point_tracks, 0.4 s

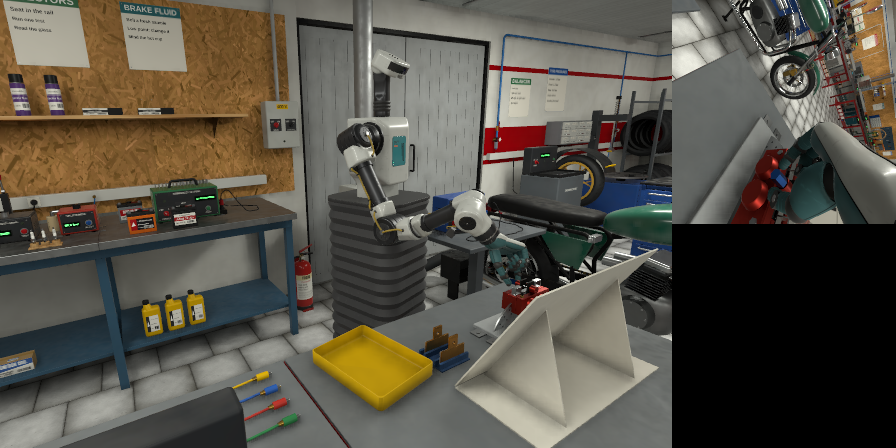R 488 153 1034, 24 96 -14, 86 -15 48, 13, tips 15 27 124, 15 66 126, 6 44 75, -10 40 66, -22 39 59. Base. Camera 533, -3 -97 -25
0: (498.4, 236.4, 1.052)
1: (507.9, 279.7, 1.026)
2: (515.6, 277.0, 1.042)
3: (0.015, 0.027, 0.124)
4: (0.015, 0.066, 0.126)
5: (0.006, 0.044, 0.075)
6: (-0.010, 0.040, 0.066)
7: (-0.022, 0.039, 0.059)
base: (0.000, 0.000, 0.000)

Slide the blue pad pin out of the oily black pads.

0: (498.3, 236.4, 1.052)
1: (508.6, 279.4, 1.029)
2: (514.6, 277.3, 1.042)
3: (0.015, 0.031, 0.124)
4: (0.015, 0.060, 0.126)
5: (0.006, 0.043, 0.075)
7: (-0.021, 0.039, 0.060)
